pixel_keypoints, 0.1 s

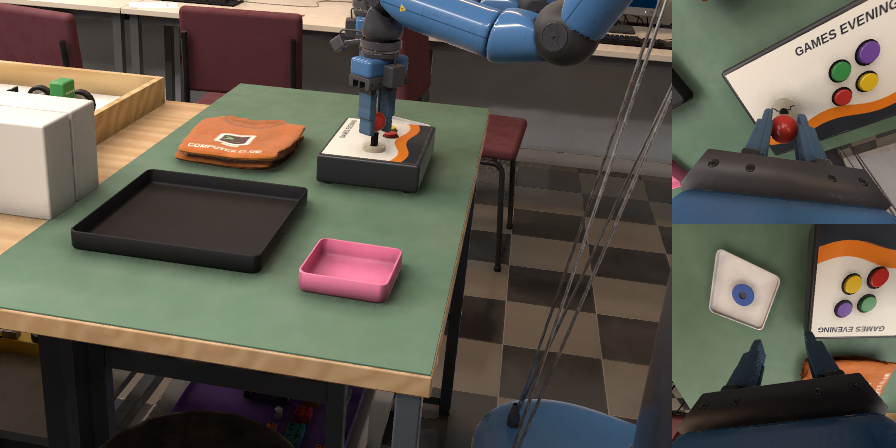R 60 -293 1733, -5 92 39, -5 38 -92, 56. L 69 -172 1521, -5 92 39, 74 -23 64, 32. Base. Camera 528, 5 -92 -39

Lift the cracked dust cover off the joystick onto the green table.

R532190500 L543248499543348493535351506 B500500500
